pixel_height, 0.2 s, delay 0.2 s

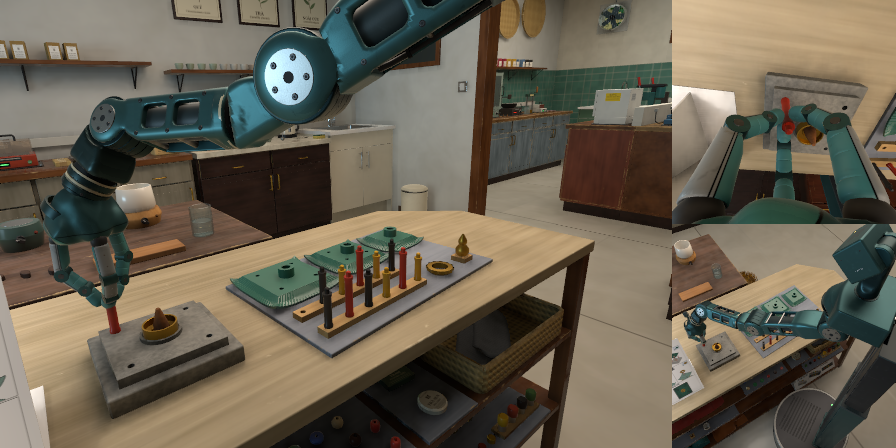R -344 259 519, 0 100 0, 97 0 26, 8, tips 0 -9 152, 14 8 152, -11 6 152. Base. Camera 360, -1 30 95, 100 4 0

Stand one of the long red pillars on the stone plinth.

R104294101500500500503t500498500i501501500m499500500 B500500500
